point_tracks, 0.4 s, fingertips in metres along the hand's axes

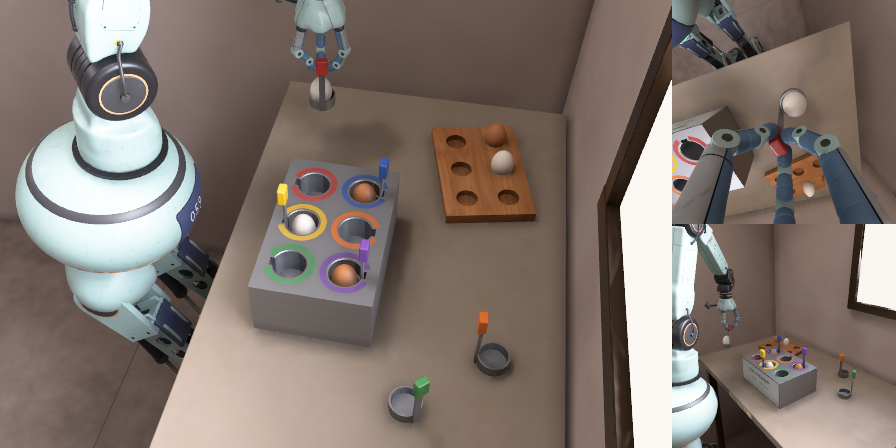R -29 -307 1431, -1 65 76, 86 -38 34, 11, tips 0 -16 146, 3 2 145, -17 11 146. Base. Camera 1088, -1 -66 -75
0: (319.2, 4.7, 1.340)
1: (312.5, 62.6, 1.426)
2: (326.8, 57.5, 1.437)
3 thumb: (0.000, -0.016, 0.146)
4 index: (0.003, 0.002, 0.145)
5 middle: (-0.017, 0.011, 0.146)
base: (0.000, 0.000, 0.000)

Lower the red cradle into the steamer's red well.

0: (313.5, 10.2, 1.294)
1: (310.0, 66.4, 1.386)
2: (320.8, 67.4, 1.384)
3 thumb: (0.000, -0.001, 0.138)
4 index: (-0.011, -0.006, 0.134)
5 middle: (0.000, -0.004, 0.135)
